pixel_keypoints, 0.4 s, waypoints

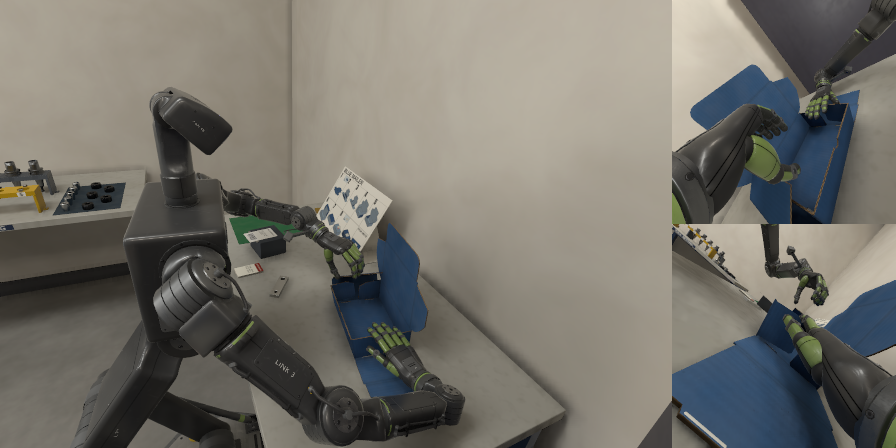R 132 385 962, -30 41 86, -37 -88 29, 31, tips 56 104 74, 28 146 92, 4 153 101, -18 145 97, -40 123 85. L 30 152 1063, 33 93 16, -73 15 66, 57, tips 15 -11 124, 21 -82 125, 4 -83 125, -12 -83 121, -28 -85 109. Base. Camera 1569, 5 -89 -45

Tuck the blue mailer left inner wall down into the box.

R565707505549724504542702503t500500500i503493509r500500500l500495506 L500504559504558549517558549t500500500m500500500r500500500 B500500500
